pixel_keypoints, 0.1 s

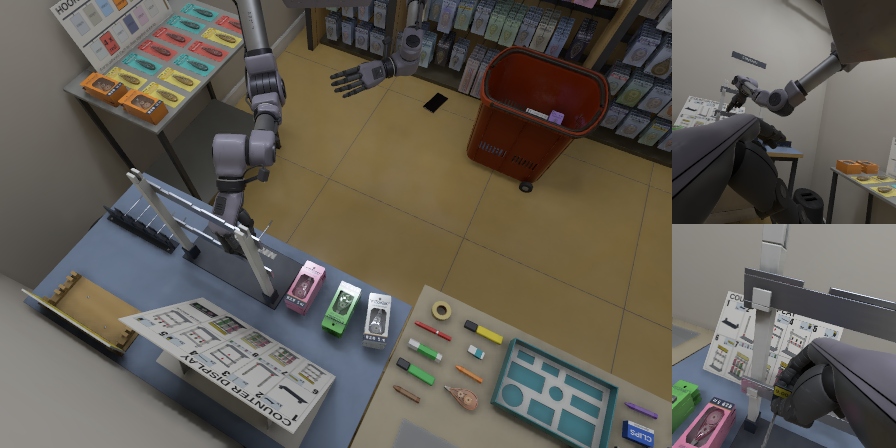R -204 52 943, 32 67 67, -49 72 -49, 7, tips 15 35 124, 21 58 125, 5 57 125, -12 43 56, -28 41 51. L 18 -479 1322, -87 10 47, 39 -44 81, 96, tips 15 12 123, 26 -105 124, 5 -106 125, -16 -106 122, -40 -102 103. Base. Camera 1072, -1 -48 -88

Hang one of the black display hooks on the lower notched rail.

R382486495412534493407544497t502520492i499490496m500489494r500500500l500500500 L538265500 B500500500
